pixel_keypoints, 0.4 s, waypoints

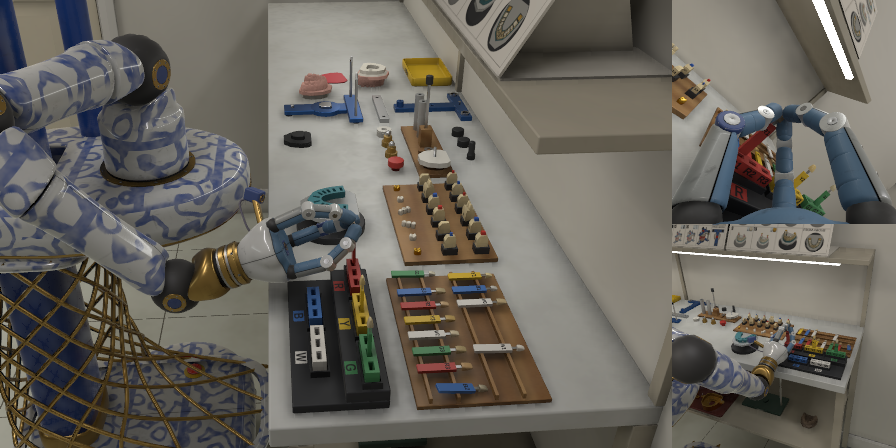R 16 0 937, 93 -34 -16, -11 15 -98, 4, tips 0 -11 147, 6 4 145, -10 6 147. Base. Camera 596, 0 -86 -52

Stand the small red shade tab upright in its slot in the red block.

R428548502512501500510504505t500503499i500500500m503496498
